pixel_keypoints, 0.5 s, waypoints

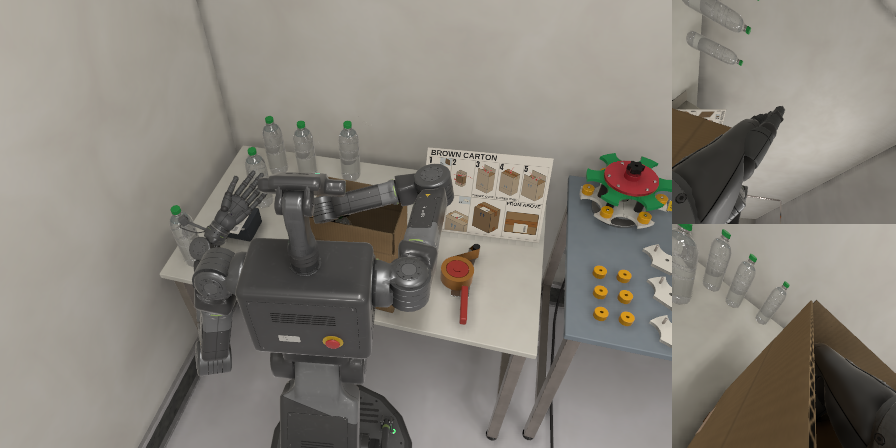R 6 -14 1700, 12 58 81, 29 -80 53, 46, tips 14 19 124, 24 81 125, 6 79 124, -10 41 61, -21 40 56. L -266 -113 1521, 42 -66 -62, -40 48 -78, 29, tips 56 -104 74, 26 -141 100, 4 -154 102, -18 -145 97, -40 -123 85. Base. Camera 2228, -7 -68 -73

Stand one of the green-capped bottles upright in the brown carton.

R495442481498488484503468481t500500500i500496500m501500501r500499503l500499504 L393481500402443502409435498t499500500i501497496m500500500r500500500l501500500
